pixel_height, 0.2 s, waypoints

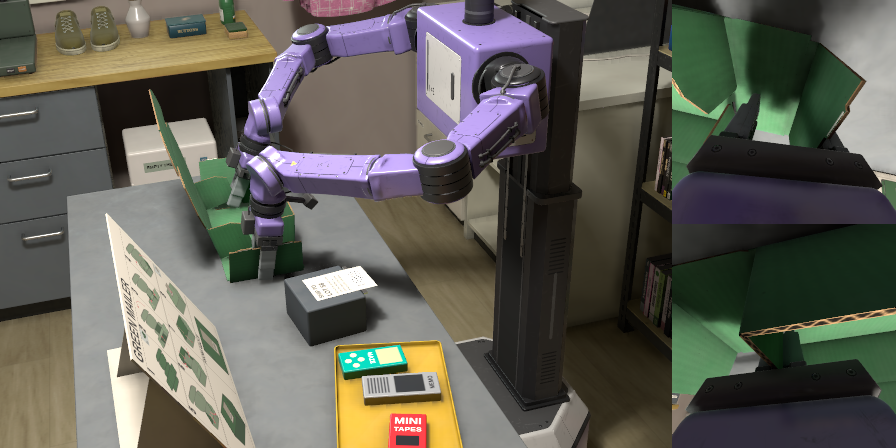R -274 903 1834, -41 90 -12, 27 0 -96, 6. L -188 900 1543, -17 98 8, 24 12 -96, 64. Base. Camera 923, -2 47 88, 100 5 0

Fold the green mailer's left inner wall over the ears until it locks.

R233206001501501502494 L259258023498499504500 B500500501
